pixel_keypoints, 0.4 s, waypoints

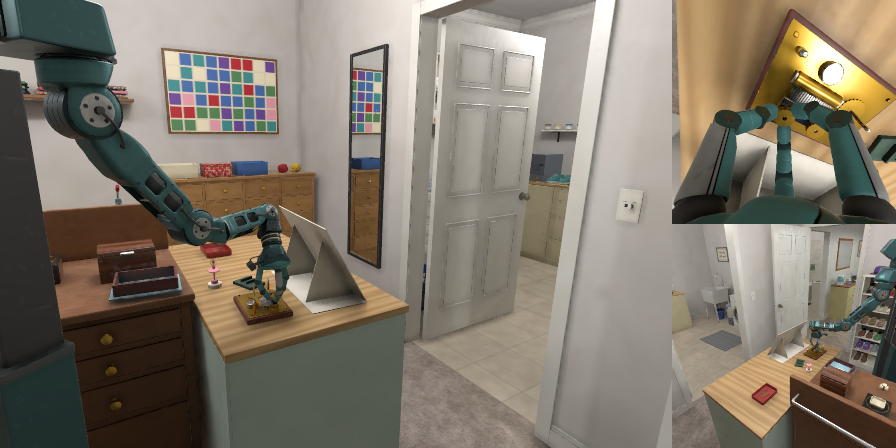R -186 216 1197, 0 97 23, -44 -21 87, 19, tips 0 -17 152, 16 9 152, -16 9 152. Base. Camera 545, 1 -97 -23

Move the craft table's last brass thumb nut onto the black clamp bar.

R437548500440609497435601504t500497500i503501500m497501500 B500500500
